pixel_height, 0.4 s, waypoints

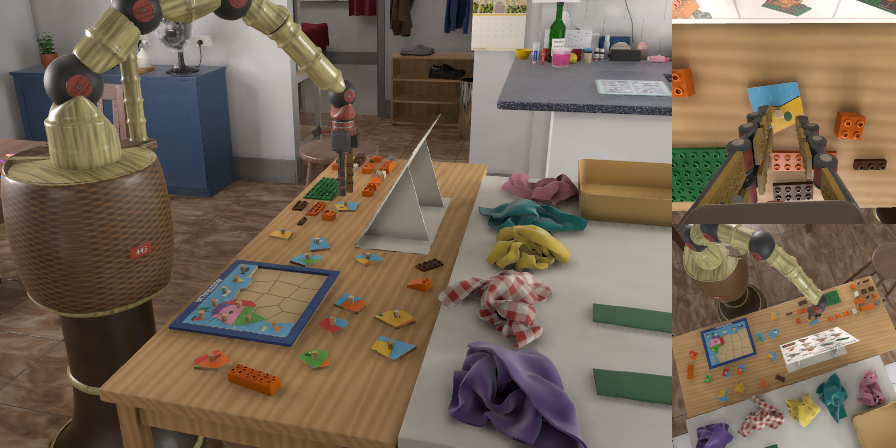R 4 657 1876, -1 100 -1, -26 -1 -97, 25. Base. Camera 725, -1 38 92, 100 3 0

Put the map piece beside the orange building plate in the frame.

R344187065501500499500 B500500500
